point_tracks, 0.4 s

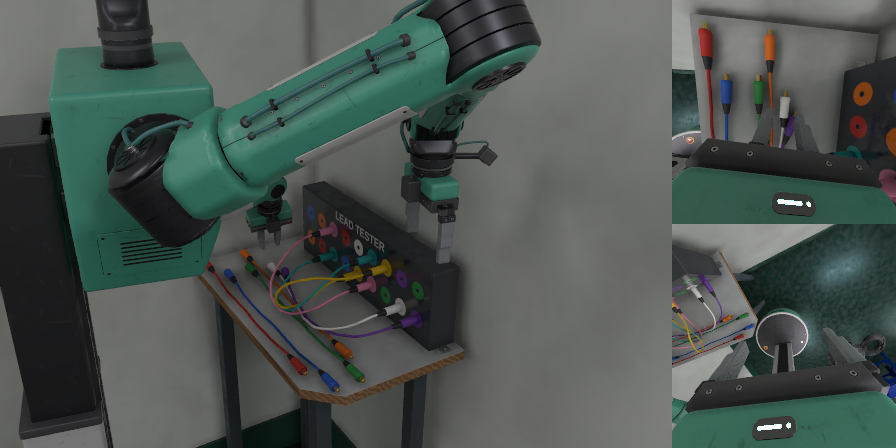R 151 26 1170, 0 91 42, 31 40 -86, 110. L -177 48 1882, -5 72 69, 92 -23 31, 30. Base. Camera 1738, 0 -91 -42
0: (430.3, 170.6, 1.119)
1: (410.4, 222.8, 1.226)
2: (443.5, 255.8, 1.114)
10: (267.9, 208.2, 1.799)
11: (277.5, 238.9, 1.890)
12: (259.5, 243.4, 1.874)
base: (0.000, 0.000, 0.000)

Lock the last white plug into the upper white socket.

0: (430.1, 170.5, 1.119)
1: (410.1, 222.7, 1.226)
2: (443.3, 255.7, 1.114)
10: (272.2, 215.7, 1.825)
11: (280.1, 245.5, 1.917)
12: (262.8, 250.4, 1.899)
